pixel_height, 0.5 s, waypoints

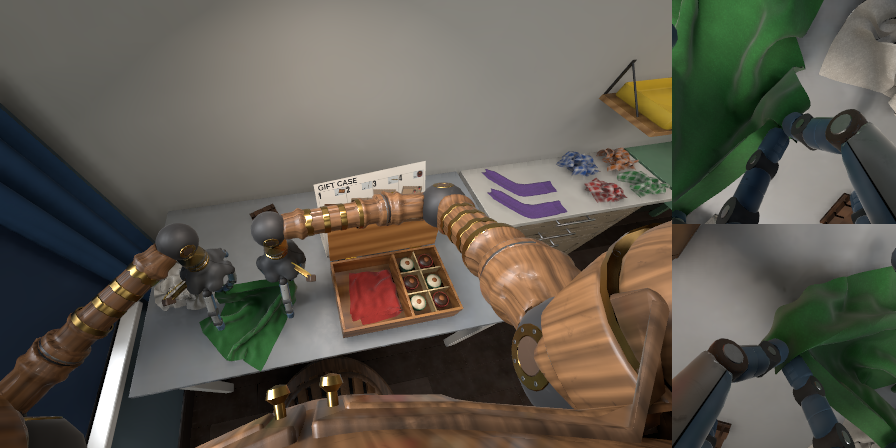R -153 792 331, -1 100 0, -98 0 -18, 0, tips 0 -9 179, 116 0 177, 0 10 179, -116 0 177. L -347 787 296, 0 100 1, -98 0 -18, 0, tips 0 12 179, 115 0 177, 0 -7 179, -115 0 177. Base. Camera 935, 0 83 56, 100 0 0

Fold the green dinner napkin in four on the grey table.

R289275167500500500500t500516490i500500500m500477485r500500499 L223286166500500500501t500484490i500500500m500523484r500500500 B500500500
